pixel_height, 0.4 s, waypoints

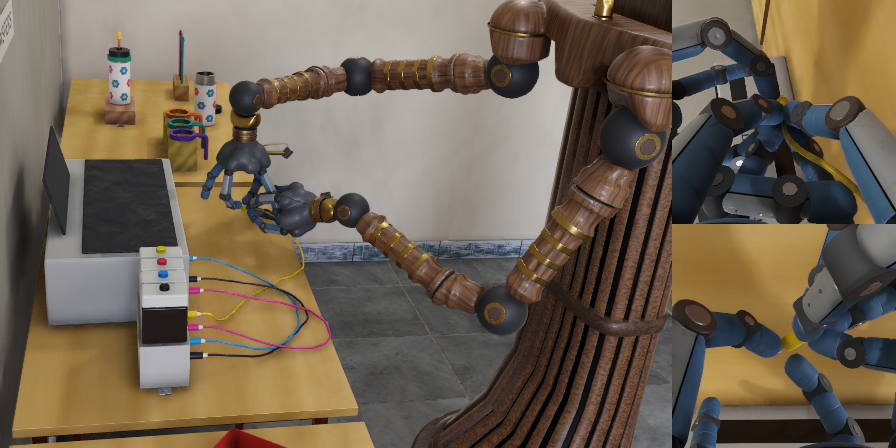R -161 883 2029, 0 100 0, -52 0 -85, 13, tips 0 -17 161, 116 0 177, 0 15 162, -116 0 177. L -125 878 2006, -82 28 49, 53 68 51, 2, tips 0 11 178, 12 0 179, -1 -10 179, -10 0 178. Base. Camera 959, 4 41 91, 100 -9 0

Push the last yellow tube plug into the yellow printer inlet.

R230182127500500500512t500496501i525500485m500507501r475500485 L254208081500500500498t500493496i488500493m501513493r511500494 B500500500
